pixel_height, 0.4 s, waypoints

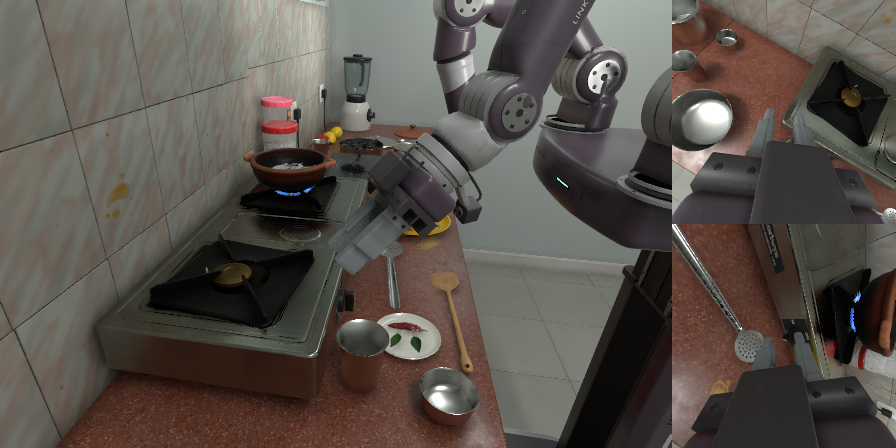R 140 381 860, -70 71 4, -69 -69 25, 30. L 17 230 395, -69 71 -15, -21 0 98, 28. Base. Camera 511, 1 44 90, 100 -2 0

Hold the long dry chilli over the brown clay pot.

R394213128458543477500 L346250281 B500500500
